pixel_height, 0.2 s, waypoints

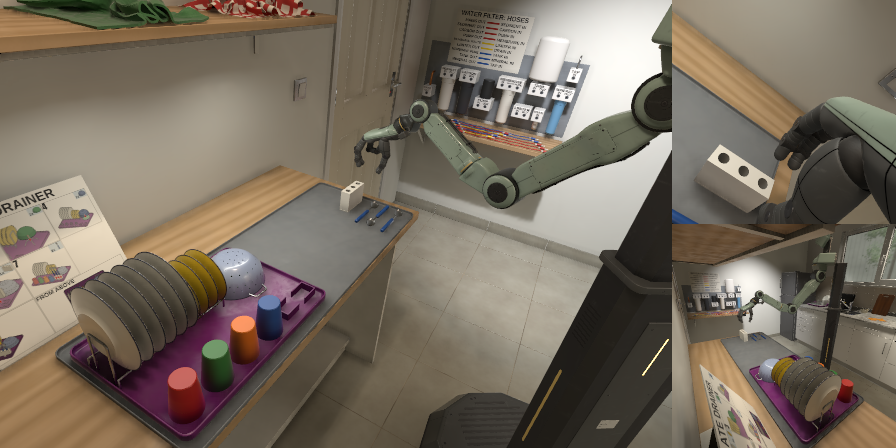R 166 561 1329, -9 99 5, -86 -10 50, 52, tips 20 20 149, 31 92 150, 8 92 150, -13 49 80. Base. Camera 726, 5 52 85, 100 -9 0

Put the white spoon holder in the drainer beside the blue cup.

R364168149499499498501t500500500i500499500m500499500r500500500 B500500500
